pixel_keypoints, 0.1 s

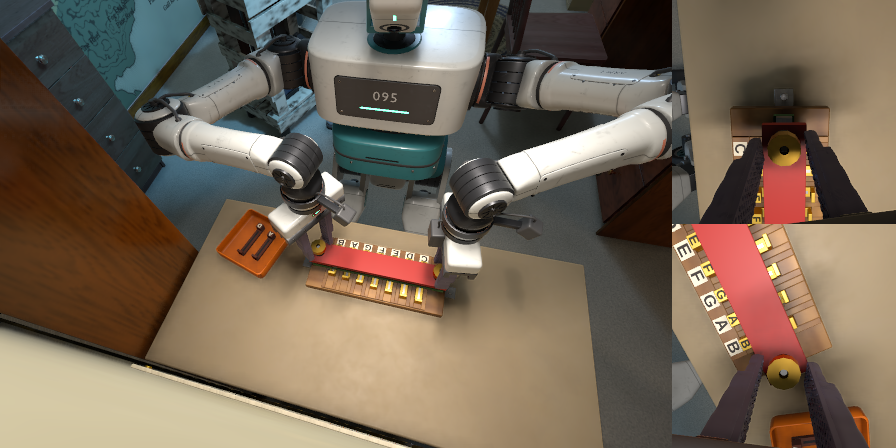R -37 45 699, 8 51 85, -73 61 -30, 41. L 202 90 652, 7 52 85, -12 85 -51, 41. Base. Camera 715, -7 -52 -85

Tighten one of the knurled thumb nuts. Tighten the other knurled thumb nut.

R473483501485526492477536509 L618524500605576516603561485
